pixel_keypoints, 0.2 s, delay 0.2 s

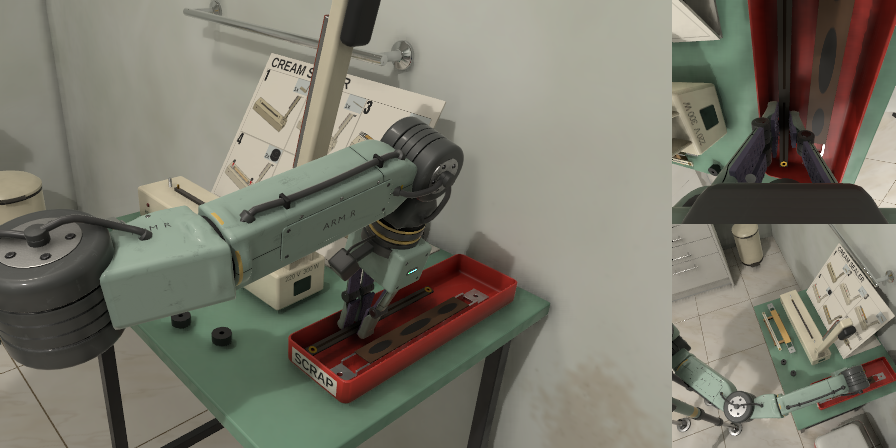R 33 123 757, -22 78 59, 64 57 -51, 12. Base. Camera 477, 5 -90 -44

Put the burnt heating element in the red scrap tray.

R548546506512631510536667500 B500500500
